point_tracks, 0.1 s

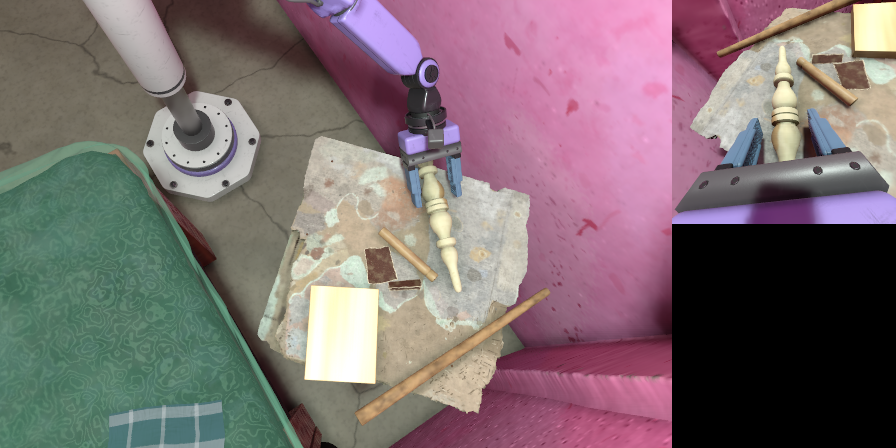R 180 -54 948, 20 88 43, -96 26 -8, 64. Camera 1639, 1 -26 -97
0: (426.6, 128.9, 0.896)
1: (457.2, 186.6, 0.951)
2: (413.0, 198.8, 0.944)

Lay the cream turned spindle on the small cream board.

0: (425.4, 131.4, 0.905)
1: (455.9, 188.3, 0.961)
2: (412.2, 200.5, 0.954)
